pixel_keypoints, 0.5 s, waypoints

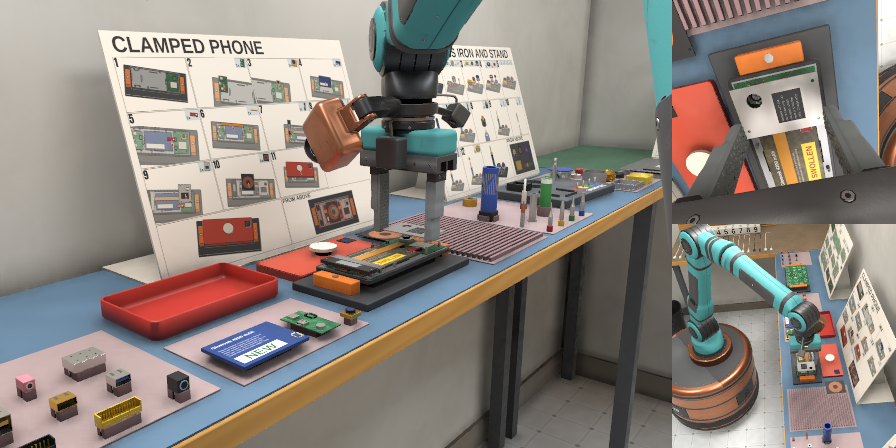R 87 2 789, 1 97 24, 76 15 -63, 65. Camera 248, -1 -97 -24

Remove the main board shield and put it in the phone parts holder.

R615359539586492534640505541
